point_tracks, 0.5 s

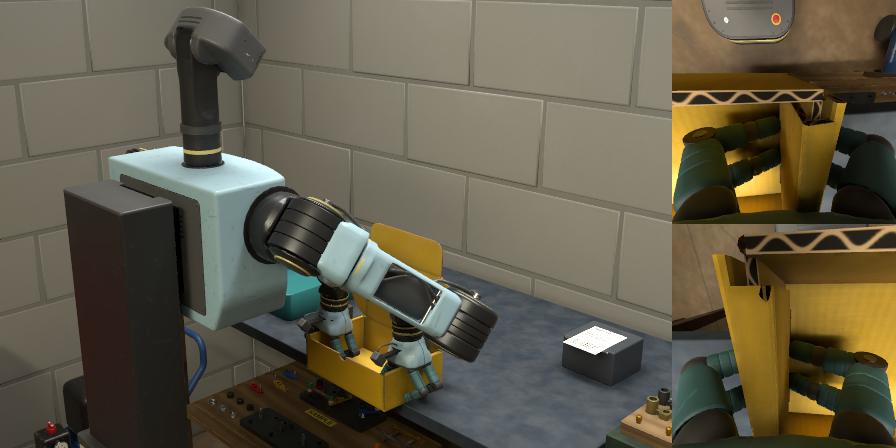R 146 345 1632, 6 97 23, -64 -14 76, 6, tips 19 -11 108, 19 11 109, -19 11 109, -19 -11 109. L -11 295 1794, -5 93 36, -63 -31 71, 9, tips 19 15 109, 19 -10 110, -19 -10 110, -19 15 109. Base. Camera 1669, -1 -95 -30
0: (407.2, 342.2, 1.604)
1: (414.7, 401.9, 1.622)
2: (405.3, 397.9, 1.642)
3: (0.019, -0.011, 0.108)
4: (0.019, 0.011, 0.109)
5: (-0.019, 0.011, 0.109)
6: (-0.019, -0.011, 0.109)
10: (332.6, 310.8, 1.751)
11: (325.5, 357.9, 1.805)
12: (334.1, 363.7, 1.784)
13: (0.019, 0.015, 0.109)
14: (0.019, -0.010, 0.110)
15: (-0.019, -0.010, 0.110)
16: (-0.019, 0.015, 0.109)
base: (0.000, 0.000, 0.000)

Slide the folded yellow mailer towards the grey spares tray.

0: (423.4, 324.5, 1.679)
1: (429.0, 381.1, 1.701)
2: (421.8, 378.4, 1.715)
3: (0.019, -0.006, 0.105)
4: (0.019, 0.003, 0.103)
5: (-0.019, 0.003, 0.103)
6: (-0.019, -0.003, 0.103)
10: (348.0, 296.5, 1.825)
11: (342.3, 343.2, 1.875)
12: (348.3, 346.8, 1.861)
13: (0.019, 0.010, 0.106)
14: (0.019, -0.003, 0.103)
15: (-0.019, -0.002, 0.104)
16: (-0.019, 0.007, 0.104)
